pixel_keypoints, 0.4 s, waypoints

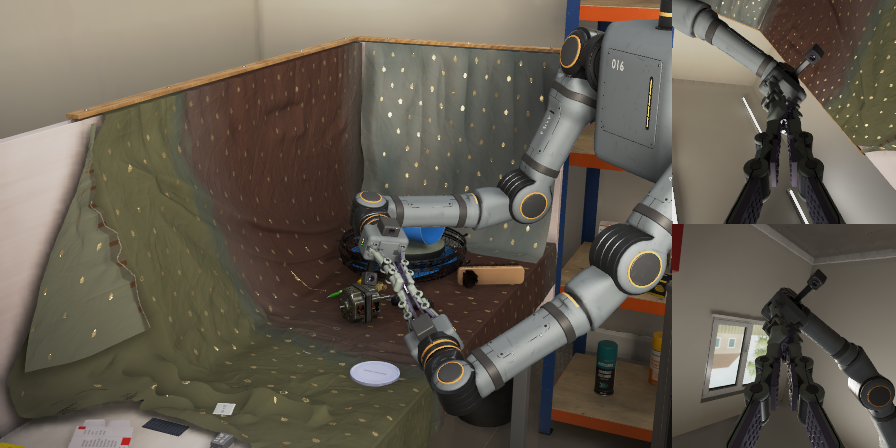R 113 99 1698, 23 53 -82, 94 9 32, 6. L 125 124 1658, -24 -52 82, -85 51 8, 6. Camera 906, -1 -95 -31

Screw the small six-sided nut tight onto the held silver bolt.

R545527500560590504568579496 L595676500567607497577612503
